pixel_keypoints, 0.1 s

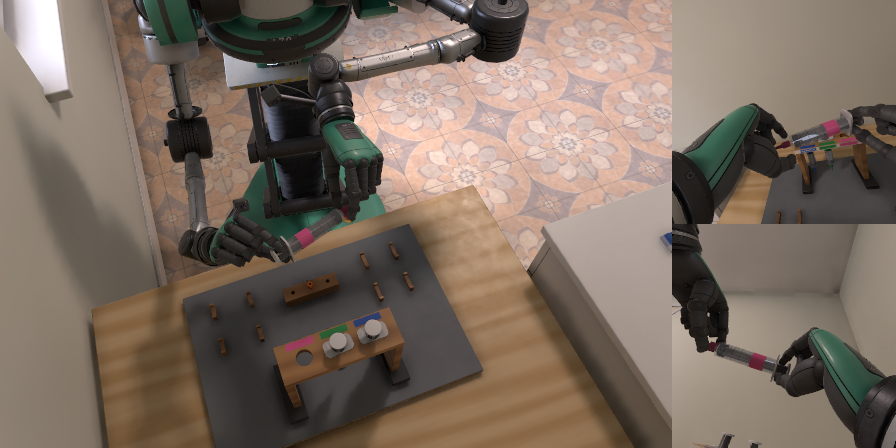R -86 43 807, 85 35 -38, -15 -54 -83, 3, tips 15 35 124, 16 61 125, 7 45 63, -10 43 56, -21 38 54. L 14 -24 838, -2 95 31, -49 -28 83, 17, tips 15 -25 124, 15 -69 125, 6 -44 74, -10 -40 66, -22 -39 59. Base. Camera 1000, -3 -52 -85

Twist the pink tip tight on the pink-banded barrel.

R384502506445545498441536503t505534483i507465482m500500500r500500500l501500500 L520370470503469494514483504t500500500i500500500m500500500r500500500l500500500 B500500500
